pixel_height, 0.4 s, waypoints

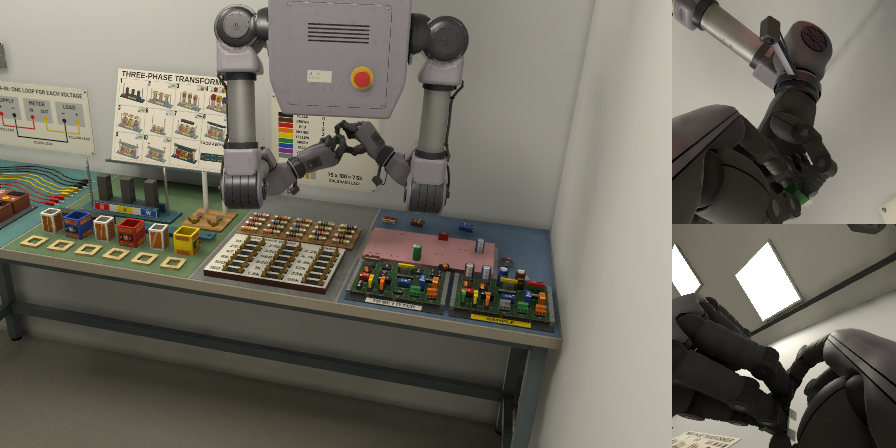R 23 562 1807, -84 11 53, -22 -96 -15, 15, tips 15 25 108, 23 66 111, 5 45 63, -12 42 57, -28 40 52. L 21 571 1790, 38 -42 82, -87 14 47, 0, tips 14 -41 124, 21 -56 125, 5 -56 125, -12 -42 56, -28 -39 52. Base. Camera 844, 1 42 91, 100 -3 0

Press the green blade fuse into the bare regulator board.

R336135282500500500511t500492500i501508499m500499505r500499504l500499503 L336140273t507460475i498522489m500519488r500500500l500500500 B500500500
